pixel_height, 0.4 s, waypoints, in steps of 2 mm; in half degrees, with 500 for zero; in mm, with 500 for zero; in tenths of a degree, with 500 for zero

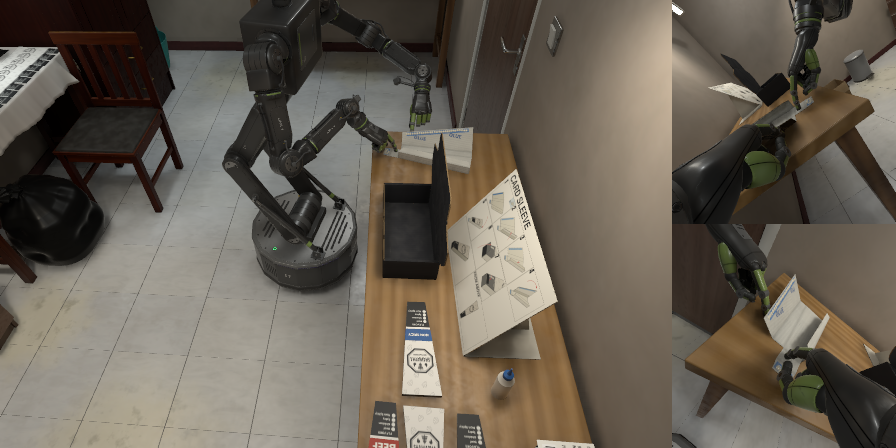R 116 1096 1359, 1 100 2, 99 -1 -16, 0, tips 33 78 94, 29 116 119, 5 40 64, -10 37 59, -22 37 54. L 274 1103 1495, -5 94 -34, 13 34 93, 0, tips 33 -78 95, 28 -110 121, 5 -40 64, -10 -38 59, -22 -38 54. Base. Camera 1901, -3 74 67, 100 3 0

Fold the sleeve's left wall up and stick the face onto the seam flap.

R376153398500500505500t500500501i500486506m500500500r500500500l500500500 L414130398500500500500i500500500m500500500r500500500l500500500 B500500500
